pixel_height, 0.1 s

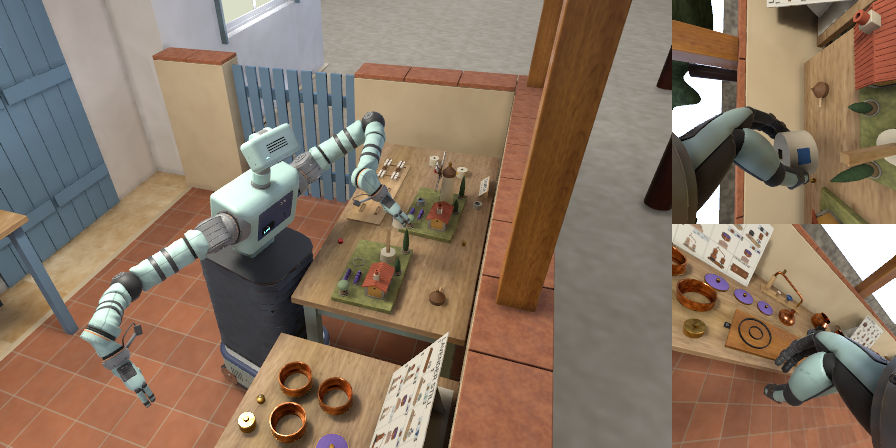R -537 1065 699, 6 100 3, 64 -1 -77, 27, tips 13 19 104, 20 59 105, 5 59 105. L 185 1009 1344, 43 85 31, -60 1 80, 48, tips 12 -7 105, 21 -68 105, 5 -68 105. Base. Camera 1231, -3 60 80, 100 4 0

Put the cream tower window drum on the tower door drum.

R145394166500500500501t500500500i500500500m500500500 L391218216500517501485t501479497i499510499m500511498 B500500500
